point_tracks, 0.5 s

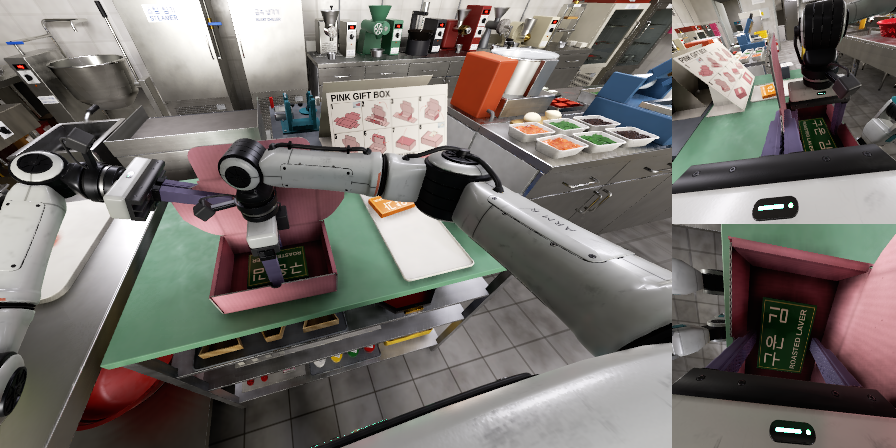R -136 92 522, 0 70 71, -23 -70 68, 100. L -227 -54 462, 92 9 39, 21 70 -68, 3. Base. Head -15 46. Camera 477, 0 -70 -72
0: (265.3, 227.0, 0.436)
1: (278.2, 285.2, 0.481)
2: (275.6, 242.9, 0.563)
10: (153.7, 188.0, 0.416)
11: (224.5, 200.4, 0.455)
12: (225.9, 193.6, 0.470)
base: (0.000, 0.000, 0.000)
head: (-0.269, 0.799)

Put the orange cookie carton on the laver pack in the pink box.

0: (285.7, 192.3, 0.384)
1: (298.1, 261.2, 0.428)
2: (292.0, 218.4, 0.510)
10: (153.6, 188.0, 0.416)
11: (224.6, 199.9, 0.455)
12: (225.7, 193.9, 0.469)
